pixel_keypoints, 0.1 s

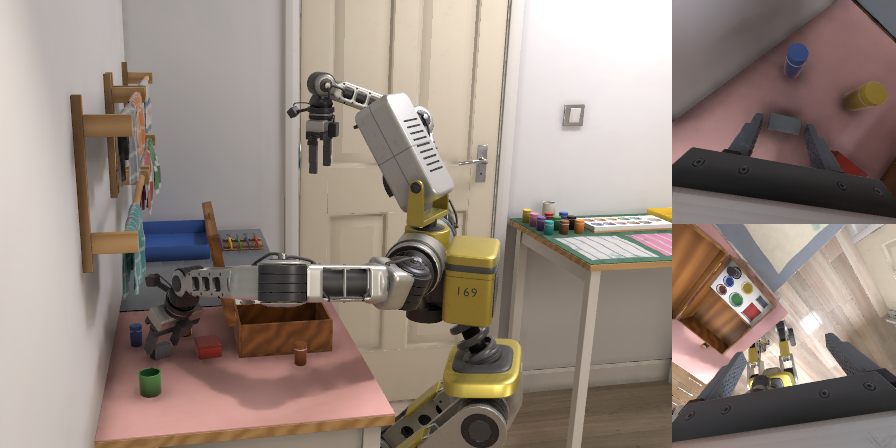R -41 -154 1926, -2 97 25, 27 -24 93, 110. L -388 267 1642, -42 71 57, 68 -18 71, 57. Base. Camera 716, 2 -97 -25

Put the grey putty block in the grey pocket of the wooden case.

R484342500 L340628503 B500500500
